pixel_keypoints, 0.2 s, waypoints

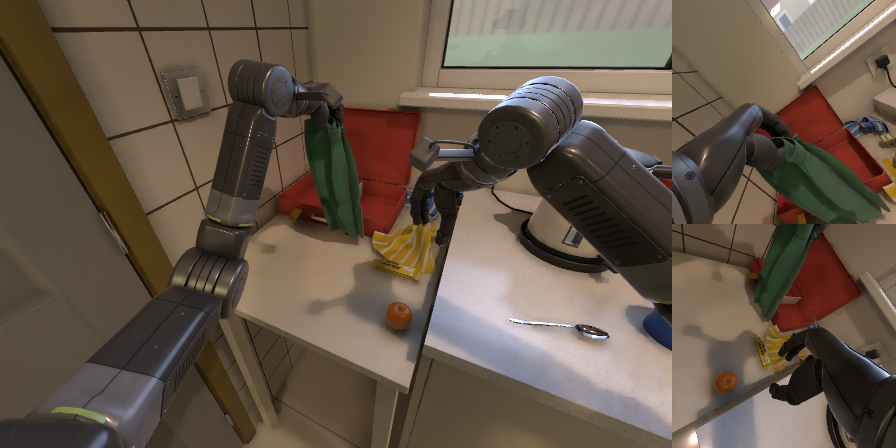R 161 5 470, 4 82 57, -24 -54 81, 46, tips 15 17 124, 24 77 125, 6 78 125, -10 40 66, -21 39 60. L -6 -207 597, 27 41 87, -35 88 -31, 2, tips 16 -42 122, 24 -59 125, 6 -58 125, -10 -43 56, -22 -42 51. Base. Head 21 29. Camera 1330, -4 -82 -57

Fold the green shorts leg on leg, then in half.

R605403500602519505584489496t500500500i500500500m500500500l500500500 L478287499494362502497353498t501487495i498509497m500507497r500500500l500500500 B500500500
